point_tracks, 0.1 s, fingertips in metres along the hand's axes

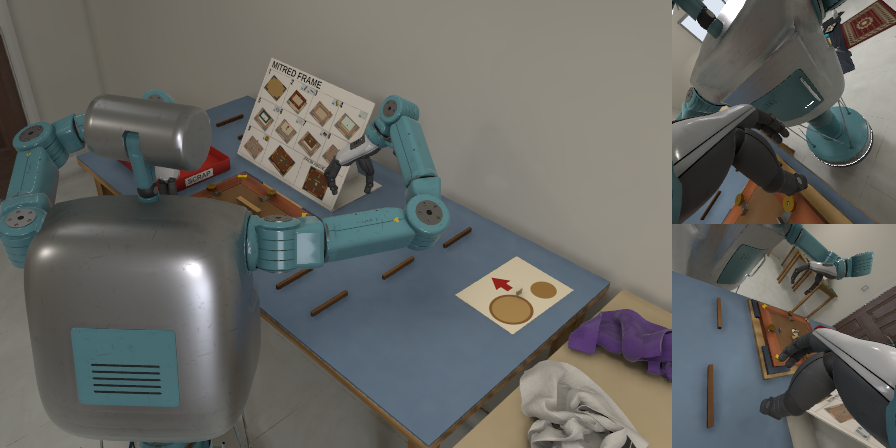R 36 -86 1564, -1 81 58, -100 -3 3, 63, tips 15 8 125, 24 85 125, 7 85 125. L -385 -50 1513, 0 82 57, -31 -55 78, 63, tips 15 -8 124, 24 -86 125, 7 -86 125. Base. Camera 973, 0 -81 -58
0: (351.1, 143.1, 1.494)
1: (367.1, 187.7, 1.563)
2: (332.8, 186.7, 1.566)
3 thumb: (0.015, 0.008, 0.125)
4 index: (0.024, 0.085, 0.125)
5 middle: (0.007, 0.085, 0.125)
10: (161.3, 156.1, 1.444)
11: (167.2, 192.5, 1.545)
12: (171.3, 210.9, 1.481)
13 thumb: (0.015, -0.008, 0.124)
14 index: (0.024, -0.086, 0.125)
15 middle: (0.007, -0.086, 0.125)
base: (0.000, 0.000, 0.000)

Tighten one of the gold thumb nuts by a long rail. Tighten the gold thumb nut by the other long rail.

done
